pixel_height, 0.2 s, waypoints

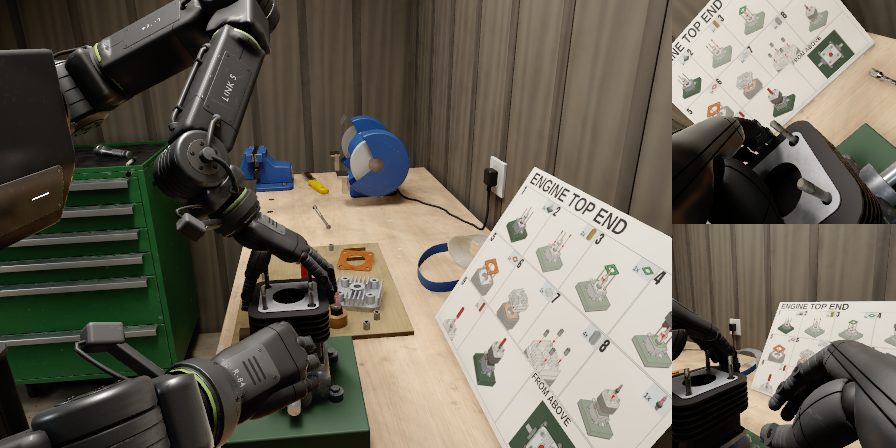R -73 288 399, -4 63 78, 87 -36 34, 11, tips 13 27 105, 18 51 105, 3 51 105, -10 52 102, -23 53 92. L -74 306 542, -1 100 0, -100 -1 -9, 81, tips 13 9 103, 18 -96 99, 4 -96 103, -10 -96 99, -24 -90 84. Base. Camera 462, -1 35 94, 100 4 0

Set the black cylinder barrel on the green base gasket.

R270356175500501501500i500501500m500500500r500500500l500500500 L284304151500501500497t498458498i500523505m501520502r501512504l500500500 B500500500
